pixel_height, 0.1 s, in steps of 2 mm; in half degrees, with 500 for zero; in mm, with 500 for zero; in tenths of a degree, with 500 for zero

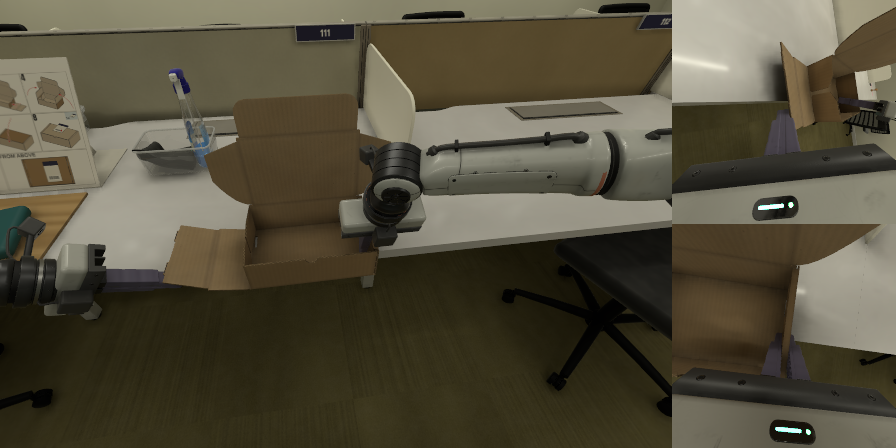R 64 461 401, -5 94 34, 99 0 14, 9. L -294 461 324, 66 60 44, 64 -77 9, 0. Base. Camera 1230, 0 70 71, 100 0 0

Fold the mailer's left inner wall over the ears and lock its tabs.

R367248383500500499491 L175267401500500500500 B500500500
